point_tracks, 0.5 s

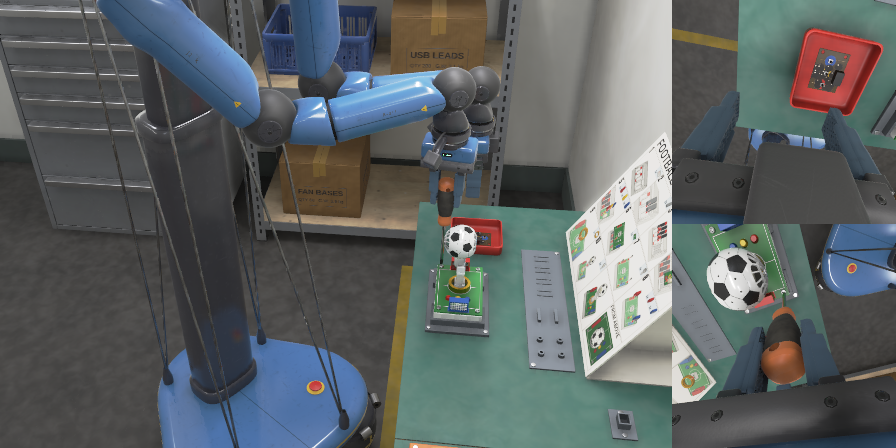R 207 -51 1454, 3 80 60, -96 -15 25, 33. L 295 -95 1667, 3 80 60, -15 59 -79, 84. Base. Camera 1045, -3 -80 -60
0: (449.1, 140.8, 1.382)
1: (459.2, 198.1, 1.448)
2: (431.2, 193.9, 1.461)
10: (476.1, 130.1, 1.595)
11: (471.7, 192.3, 1.626)
12: (472.0, 165.8, 1.708)
base: (0.000, 0.000, 0.000)

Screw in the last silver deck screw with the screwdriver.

0: (449.8, 141.3, 1.381)
1: (448.8, 194.1, 1.459)
2: (442.7, 198.8, 1.448)
